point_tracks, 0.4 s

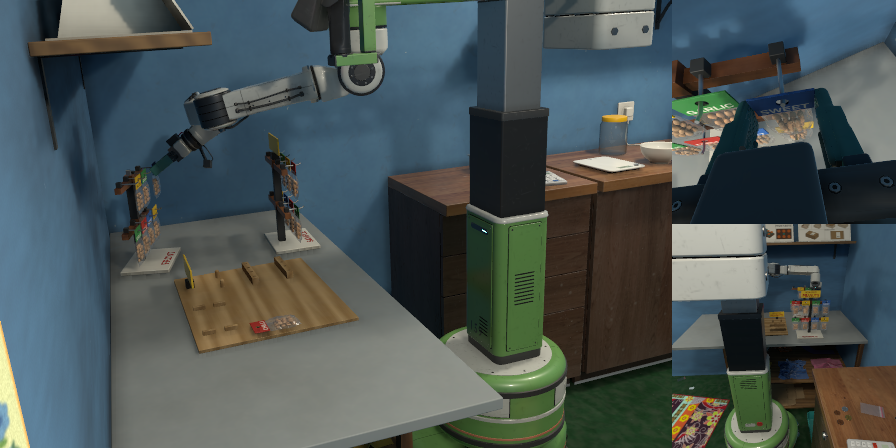R -547 -171 2010, -78 60 14, -5 -29 96, 52. Base. Camera 1459, -6 -96 -29
0: (186.1, 142.8, 1.993)
1: (154.2, 169.7, 1.976)
2: (159.1, 164.8, 2.045)
base: (0.000, 0.000, 0.000)

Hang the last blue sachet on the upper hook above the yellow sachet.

0: (181.1, 145.3, 1.994)
1: (149.2, 172.0, 1.978)
2: (154.1, 167.2, 2.045)
